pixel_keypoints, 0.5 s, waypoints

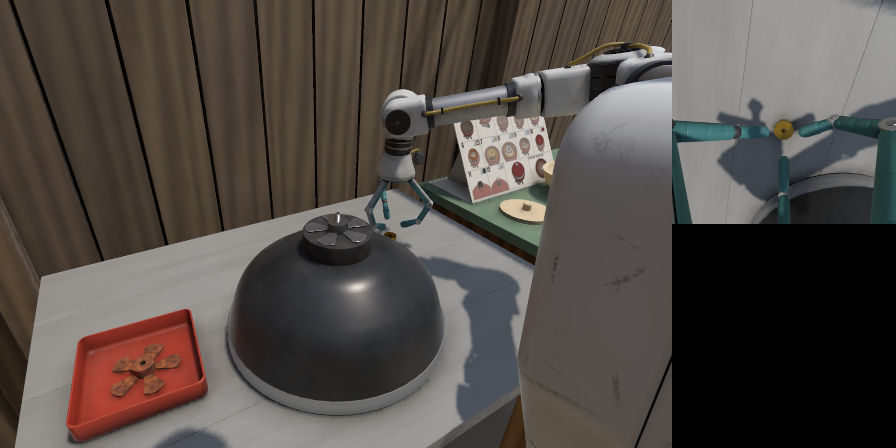R 133 20 918, -1 88 48, 22 47 -85, 44, tips 0 -28 167, 24 14 168, -25 14 168. Base. Camera 487, 1 -87 -49

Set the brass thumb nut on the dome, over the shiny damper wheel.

R555469526549525518555541531t500506500i495497500m506498500 B500500500
